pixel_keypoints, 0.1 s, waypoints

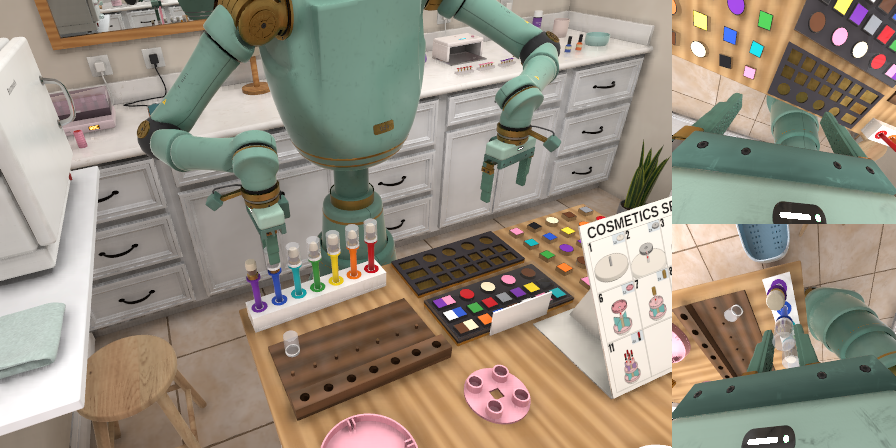R -128 56 917, 6 83 56, -40 -49 77, 28. L 383 -82 1063, 5 83 56, -83 35 -44, 110. Base. Camera 713, -6 -83 -55

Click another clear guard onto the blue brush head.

R427472510437553521434546497 L674372500646458500684432499 B500500500
